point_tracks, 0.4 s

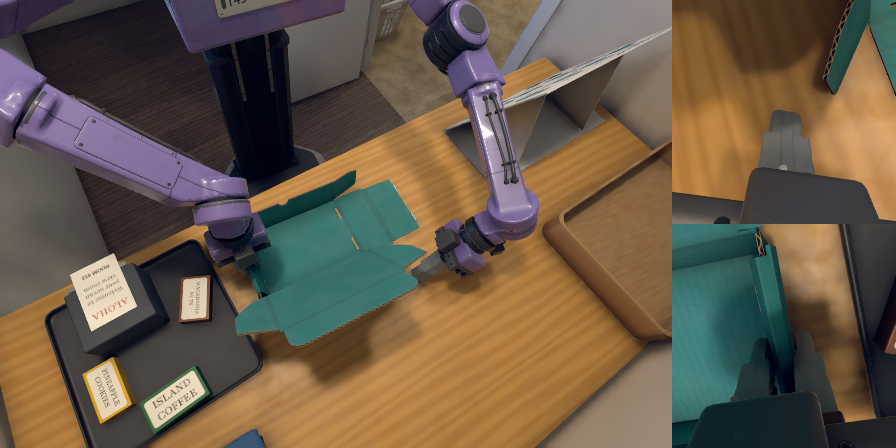R -168 77 691, -2 52 86, -89 38 -25, 18. L 170 100 724, -63 57 52, -8 -72 69, 0. Base. Camera 713, 7 -42 -90
0: (234.0, 231.9, 0.589)
1: (257.1, 258.7, 0.696)
2: (238.2, 266.8, 0.686)
10: (468.3, 240.1, 0.662)
11: (418.0, 268.4, 0.731)
12: (420.4, 276.5, 0.718)
base: (0.000, 0.000, 0.000)

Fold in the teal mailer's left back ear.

0: (235.9, 232.1, 0.595)
1: (254.4, 260.0, 0.701)
2: (240.4, 266.0, 0.693)
10: (468.3, 239.5, 0.661)
11: (417.9, 267.9, 0.731)
12: (420.3, 275.9, 0.717)
